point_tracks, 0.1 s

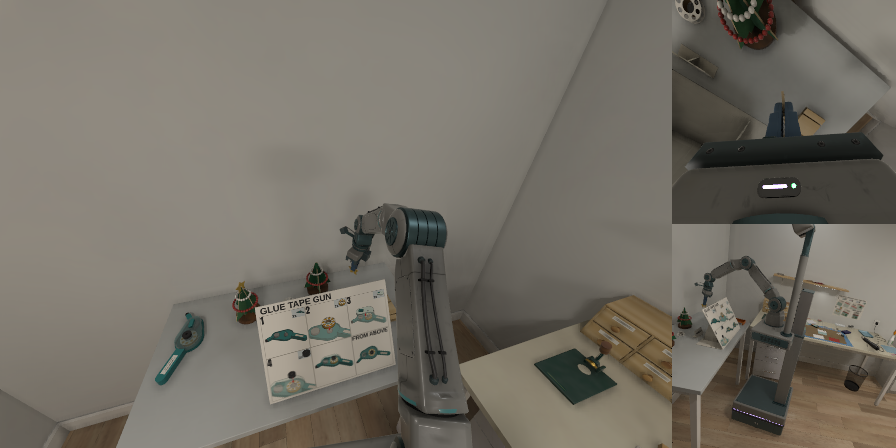R 75 179 927, -14 78 61, 58 -43 69, 2. Base. Camera 824, 0 -85 -53
0: (359.2, 245.3, 0.854)
1: (351.8, 267.8, 0.919)
2: (354.6, 264.7, 0.935)
base: (0.000, 0.000, 0.000)

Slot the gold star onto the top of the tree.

0: (350.0, 241.0, 0.857)
1: (343.6, 263.0, 0.926)
2: (346.9, 260.6, 0.938)
